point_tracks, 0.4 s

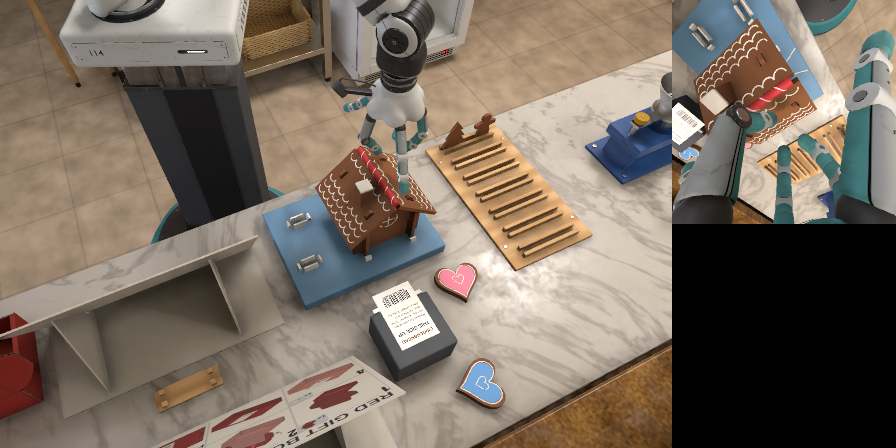R 103 -152 947, 1 55 84, 90 -36 23, 36, tips 0 -26 147, 110 -35 132, 15 21 146, -15 21 146, -113 -37 129. Base. Camera 927, -2 -55 -83
0: (395.7, 93.9, 0.847)
1: (376.4, 147.4, 0.941)
2: (402.6, 137.7, 0.954)
3: (0.000, -0.026, 0.147)
4: (0.110, -0.035, 0.132)
5: (0.015, 0.021, 0.146)
6: (-0.015, 0.021, 0.146)
7: (-0.113, -0.037, 0.129)
base: (0.000, 0.000, 0.000)

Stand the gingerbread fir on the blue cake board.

0: (426.5, 82.4, 0.914)
1: (404.8, 133.9, 1.007)
2: (431.6, 124.1, 1.021)
3: (0.000, -0.029, 0.147)
4: (0.114, -0.037, 0.128)
5: (0.017, 0.024, 0.146)
6: (-0.017, 0.023, 0.147)
7: (-0.113, -0.037, 0.130)
